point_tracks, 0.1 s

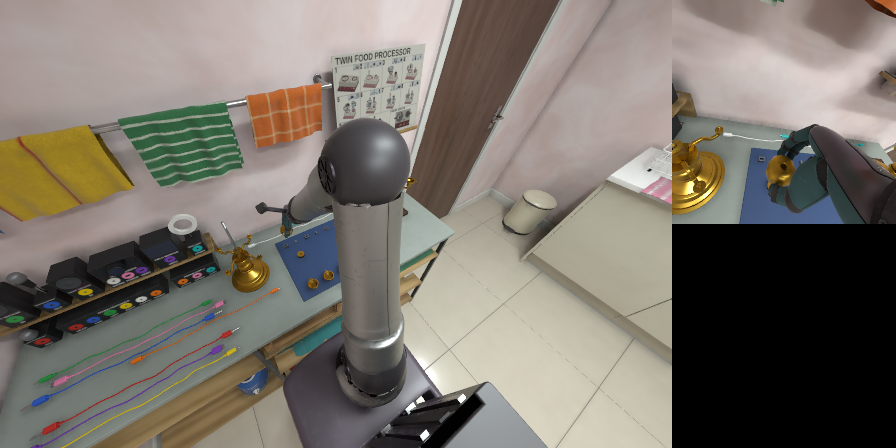R -175 17 792, -27 68 68, -15 -73 67, 38, tips 15 20 124, 24 73 125, 6 73 125, -10 43 56, -22 42 51. Base. Camera 1655, 0 -68 -74
0: (290.3, 202.6, 0.711)
1: (285.6, 234.1, 0.773)
2: (285.5, 221.8, 0.812)
3: (0.015, 0.020, 0.124)
4: (0.024, 0.073, 0.125)
5: (0.006, 0.073, 0.125)
6: (-0.010, 0.043, 0.056)
7: (-0.022, 0.042, 0.051)
base: (0.000, 0.000, 0.000)

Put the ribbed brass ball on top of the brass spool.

0: (267.0, 193.8, 0.668)
1: (265.2, 227.1, 0.732)
2: (264.0, 217.9, 0.761)
3: (0.016, 0.038, 0.120)
4: (0.023, 0.064, 0.123)
5: (0.006, 0.064, 0.122)
6: (-0.010, 0.043, 0.055)
